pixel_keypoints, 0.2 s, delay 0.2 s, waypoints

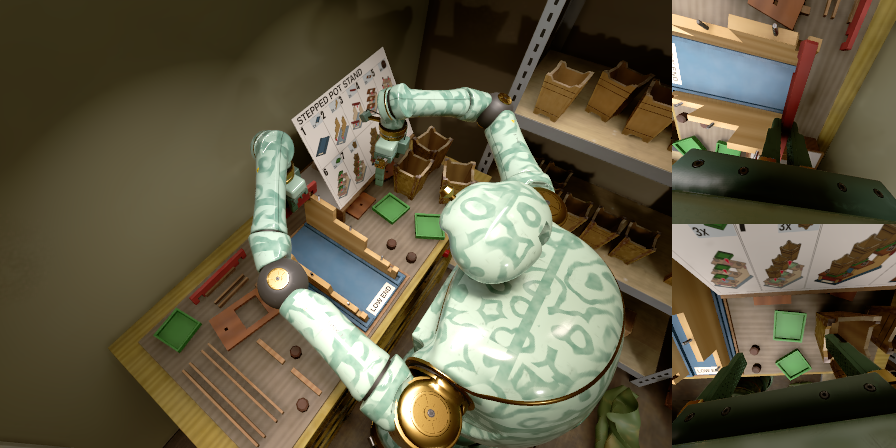R 145 -159 994, 3 58 82, 46 -73 50, 110. L -117 -48 928, 8 53 84, -79 -48 38, 9. Base. Camera 1739, -3 -57 -82

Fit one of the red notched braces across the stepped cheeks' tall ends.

R555364501541437500559392500 L436438484447473488454479492 B500500500
